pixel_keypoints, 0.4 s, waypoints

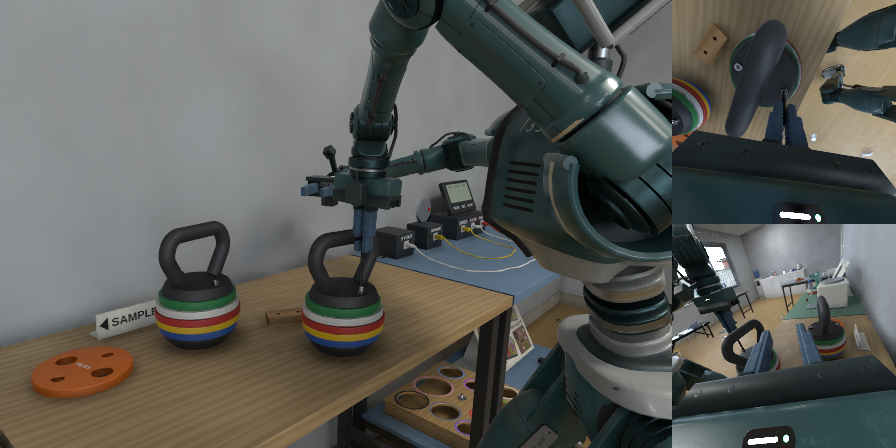R -48 -72 1097, -36 18 -91, -93 -10 35, 34. L 48 36 865, -5 97 23, 82 17 -55, 6. Base. Camera 412, 3 -98 -20

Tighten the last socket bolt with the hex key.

R497442500 L531426499531529501521525498
